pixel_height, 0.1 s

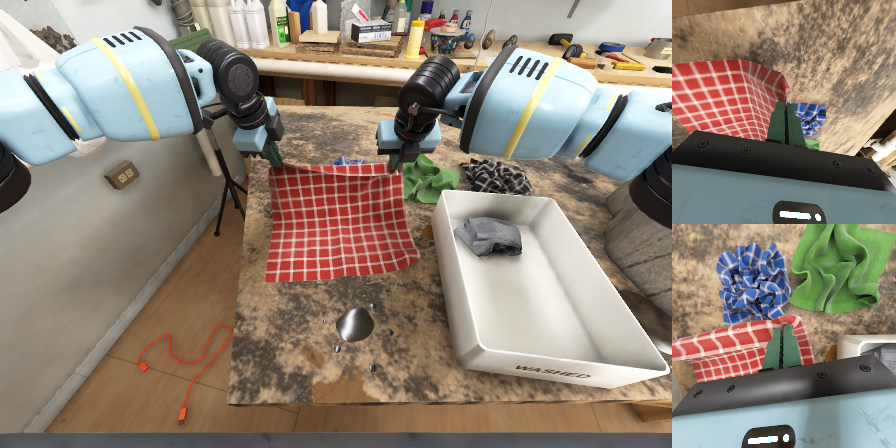R 135 331 498, -2 90 43, 100 0 5, 2. L -136 319 495, 14 94 31, 17 -33 93, 2. Base. Head 0 47. Camera 482, 0 73 68, 100 0 0

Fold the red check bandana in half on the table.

R390160153503499500498 L271156164503500500499 B500500500 E500501
